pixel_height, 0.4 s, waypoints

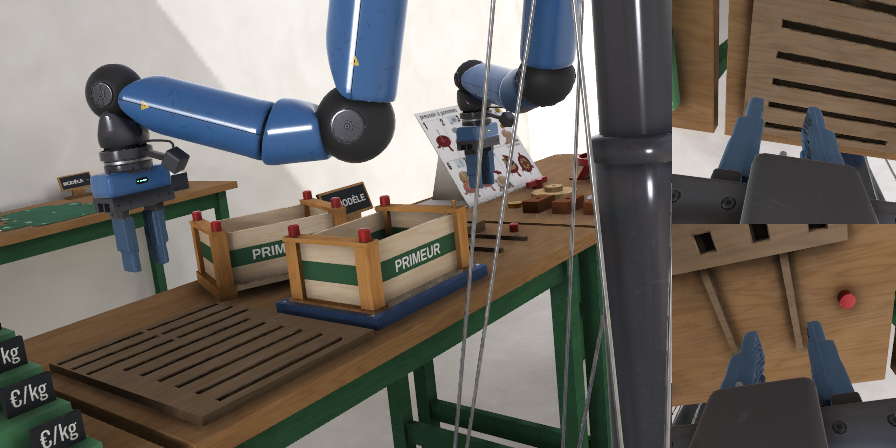R 288 264 1642, -1 100 -1, 68 1 73, 38. L -287 209 1000, 0 100 0, 68 0 74, 34. Base. Camera 383, -2 19 98, 99 13 0

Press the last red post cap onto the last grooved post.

R507196067501500499500 L145258174 B500500500
